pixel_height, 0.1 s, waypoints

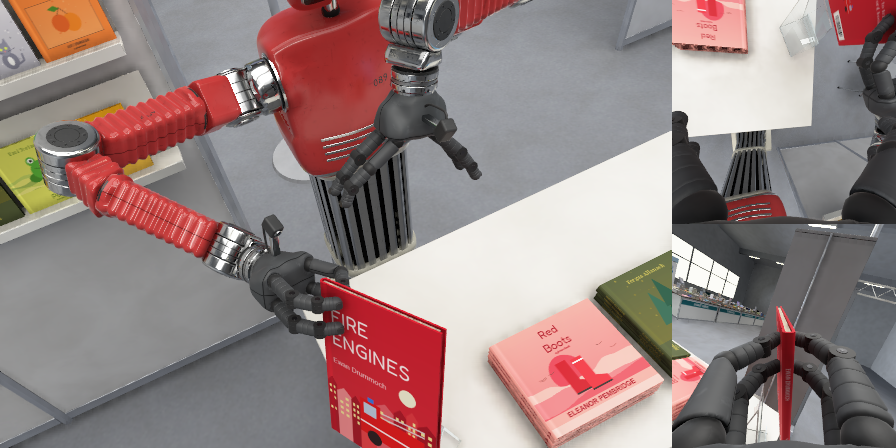R -82 542 326, 74 -21 -64, -66 -38 -65, 4, tips 19 -8 145, 18 12 146, -18 10 145, -18 -10 145. L 15 539 514, -14 95 -28, -90 -24 -36, 126, tips 18 101 127, 18 -102 128, -18 -101 129, -18 102 129. Camera 842, -12 75 65, 99 16 0

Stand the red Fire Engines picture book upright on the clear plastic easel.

R346336292521502500496t500529481i500455465m500457467r500541470 L405189303500499500500t500500500i500500500m500499499r500500500
